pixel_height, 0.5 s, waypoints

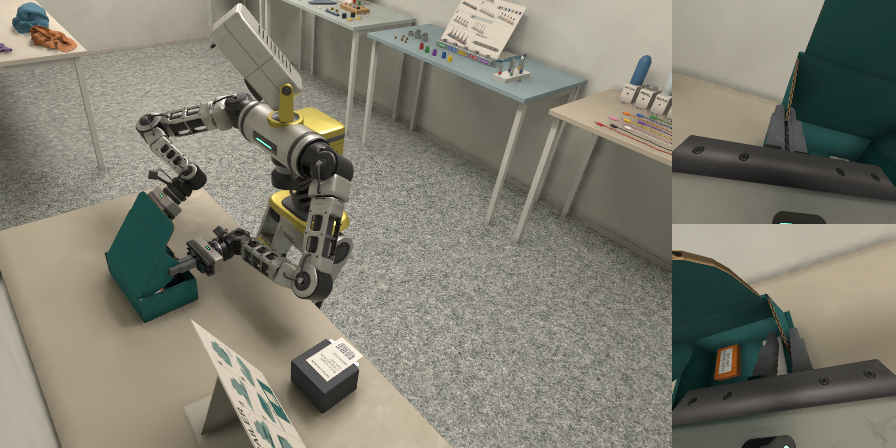R -503 893 1174, -68 52 -52, -59 4 80, 16. L -366 904 1009, -73 -4 -68, -68 -4 73, 2. Base. Camera 1030, 4 58 81, 100 -7 0

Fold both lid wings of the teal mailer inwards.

R147216157 L171269125501499499498 B500500500
